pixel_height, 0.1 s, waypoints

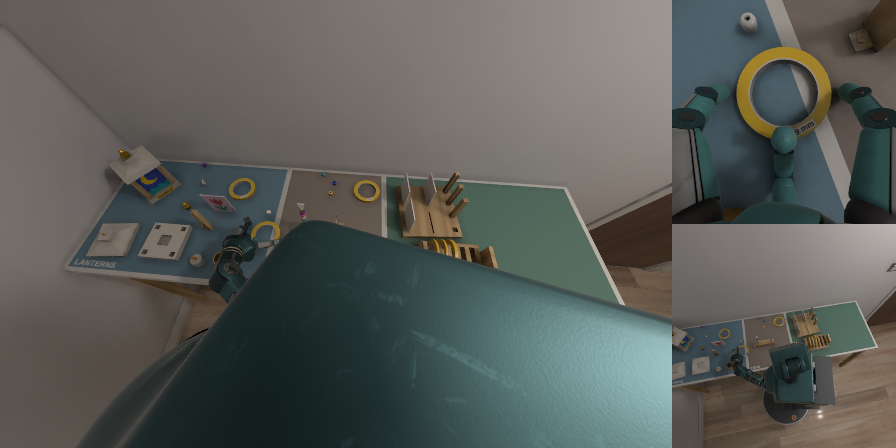R -269 744 326, 24 83 51, 61 28 -74, 100, tips 0 -77 152, 67 38 153, 18 -11 99. Base. Head -72 61. Camera 740, 0 88 48, 100 0 0

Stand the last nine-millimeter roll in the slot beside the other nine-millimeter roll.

R260243000500500500491t500509502i490494502m500500501 B500500501
